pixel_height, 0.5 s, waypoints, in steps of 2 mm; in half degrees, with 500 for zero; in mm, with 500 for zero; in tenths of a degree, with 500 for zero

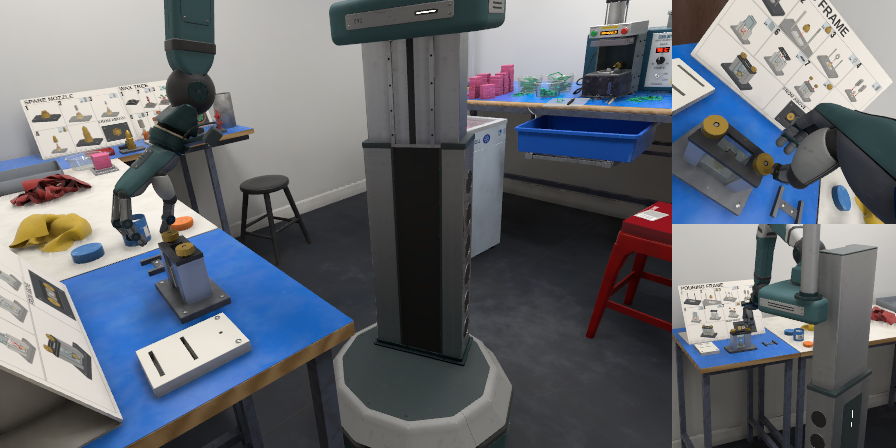R -324 255 636, 0 100 0, -81 0 -58, 23, tips 10 32 123, 21 70 125, 4 70 125. Base. Camera 1164, -4 39 92, 99 10 0

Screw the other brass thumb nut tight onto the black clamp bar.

R168231453516467515511t505490502i500500500m500501500 B500500501
